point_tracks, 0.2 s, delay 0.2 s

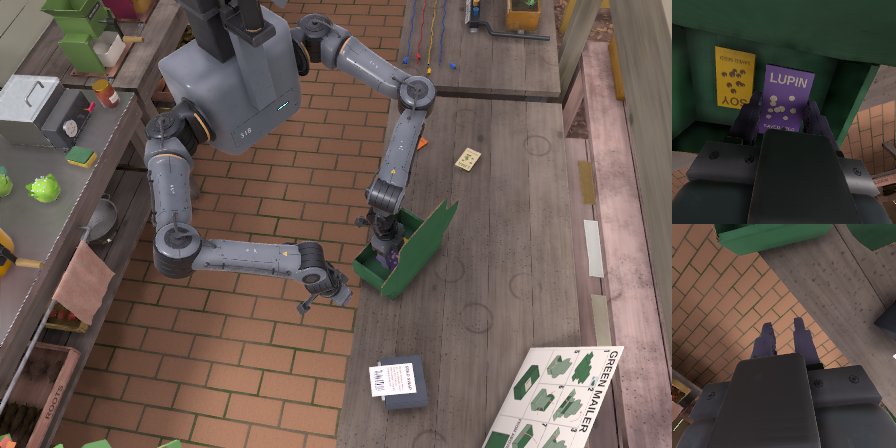R 15 198 1384, 26 34 91, 74 53 -41, 26. L 170 99 1496, 22 61 76, -66 67 -35, 54. Base. Camera 1408, -9 -53 -85
0: (328.9, 284.9, 1.276)
1: (334.3, 289.9, 1.394)
2: (346.8, 299.6, 1.375)
10: (386.0, 232.0, 1.405)
11: (384.2, 264.7, 1.483)
12: (399.5, 247.5, 1.509)
base: (0.000, 0.000, 0.000)

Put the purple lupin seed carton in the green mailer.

0: (328.9, 285.0, 1.276)
1: (334.4, 290.0, 1.394)
2: (346.9, 299.7, 1.375)
10: (387.0, 241.5, 1.443)
11: (385.4, 272.5, 1.522)
12: (399.7, 256.2, 1.546)
